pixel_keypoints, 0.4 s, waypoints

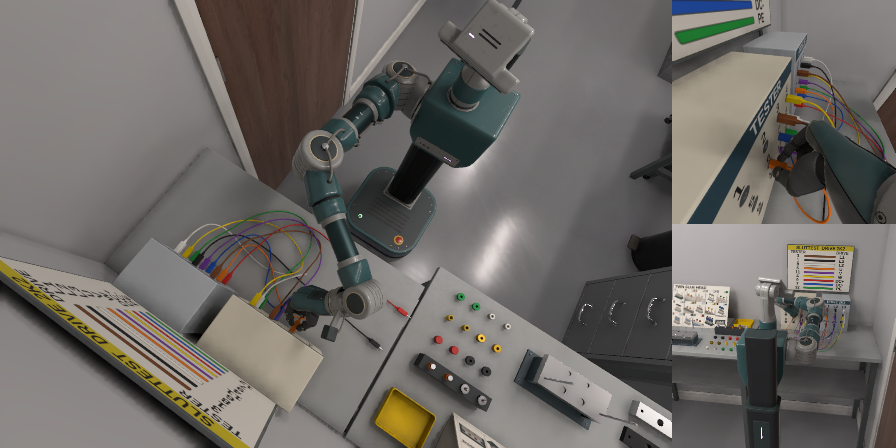R -96 242 841, -32 71 62, -82 -54 20, 0, tips 16 36 123, 17 58 125, 7 45 63, -10 43 56, -22 41 51. Base. Camera 1003, 6 -29 -95

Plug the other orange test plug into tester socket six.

R474603499465651498456641500t499496499i498503499m500500500r500500500l500500500 B500500500
